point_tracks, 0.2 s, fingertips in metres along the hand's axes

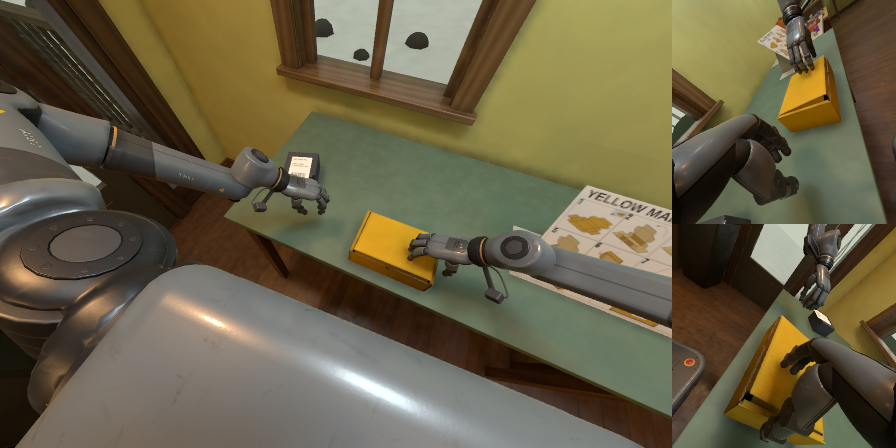R 252 106 608, 1 47 88, -84 -48 26, 80, tips 17 -2 124, 28 94 125, 6 95 124, -17 95 121. L -72 -42 680, 9 48 87, -99 17 1, 30, tips 16 -24 123, 26 -70 125, 6 -70 124, -15 -70 121. Base. Head 21 60. Camera 686, 0 -50 -87
0: (447.2, 245.2, 0.502)
1: (445.8, 271.9, 0.595)
2: (410.9, 252.6, 0.621)
3 thumb: (0.017, -0.002, 0.124)
4 index: (0.028, 0.094, 0.125)
5 middle: (0.006, 0.095, 0.124)
6 ring: (-0.017, 0.095, 0.121)
10: (302.8, 184.0, 0.576)
11: (303.1, 210.4, 0.681)
12: (319.3, 207.6, 0.680)
13 thumb: (0.016, -0.024, 0.123)
14 index: (0.026, -0.070, 0.125)
15 middle: (0.006, -0.070, 0.124)
16 ring: (-0.015, -0.070, 0.121)
base: (0.000, 0.000, 0.000)
head: (0.368, 1.050)

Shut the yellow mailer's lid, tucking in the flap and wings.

0: (445.6, 246.7, 0.509)
1: (444.5, 272.7, 0.602)
2: (410.3, 253.9, 0.628)
4 index: (0.028, 0.093, 0.125)
10: (302.9, 184.0, 0.576)
11: (303.2, 210.4, 0.681)
12: (319.4, 207.6, 0.681)
13 thumb: (0.017, -0.023, 0.123)
14 index: (0.026, -0.070, 0.124)
